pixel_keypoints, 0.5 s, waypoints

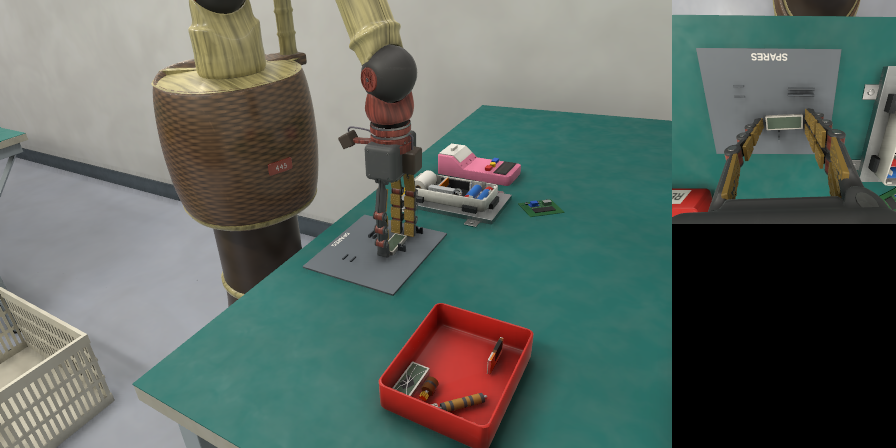R 100 19 896, 8 87 49, 51 -46 73, 68. Base. Camera 482, -9 -87 -48

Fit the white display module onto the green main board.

R554421500548529508565501492 B500500500
